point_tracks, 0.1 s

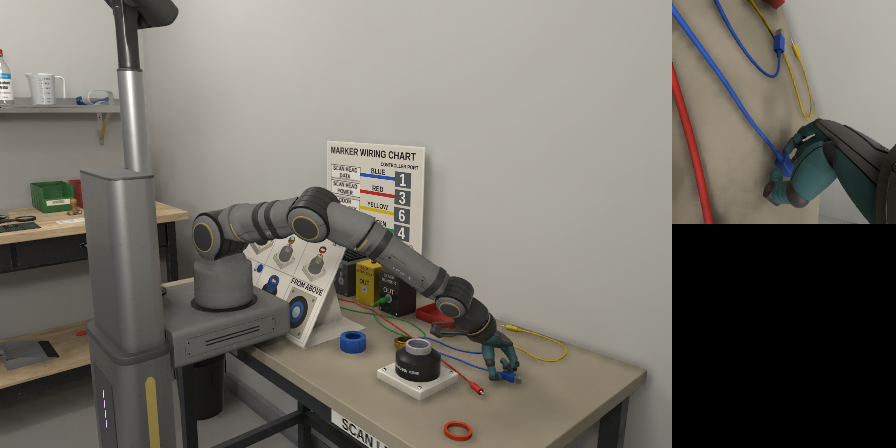R 344 314 1078, 22 97 -10, 78 -11 61, 13, tips 14 21 91, 15 57 91, 5 36 62. Base. Camera 531, 0 -98 -21
0: (490.1, 319.6, 1.090)
1: (500.1, 380.5, 1.068)
2: (509.7, 375.8, 1.088)
3: (0.014, 0.021, 0.091)
4: (0.015, 0.057, 0.091)
5: (0.005, 0.036, 0.062)
base: (0.000, 0.000, 0.000)

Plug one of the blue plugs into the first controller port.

0: (490.5, 319.7, 1.090)
1: (500.8, 380.5, 1.068)
2: (509.7, 376.1, 1.087)
3: (0.014, 0.024, 0.091)
4: (0.015, 0.054, 0.091)
